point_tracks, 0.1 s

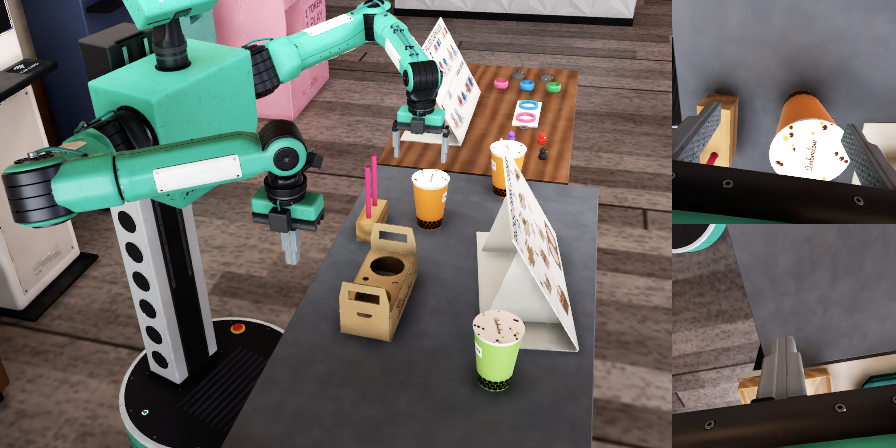R -75 55 1248, 4 84 55, 95 14 -29, 0. L 213 -175 1837, 4 84 54, 95 14 -29, 110. Base. Camera 1028, -5 -84 -54
0: (285.8, 194.9, 1.183)
1: (285.9, 253.9, 1.251)
2: (296.8, 255.7, 1.246)
10: (420.2, 109.7, 1.772)
11: (444.5, 156.7, 1.818)
12: (394.2, 150.7, 1.856)
base: (0.000, 0.000, 0.000)

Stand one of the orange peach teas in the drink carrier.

0: (285.9, 195.1, 1.183)
1: (286.1, 254.0, 1.251)
2: (296.9, 255.8, 1.245)
10: (422.1, 109.4, 1.761)
11: (446.5, 156.6, 1.807)
12: (395.9, 150.6, 1.845)
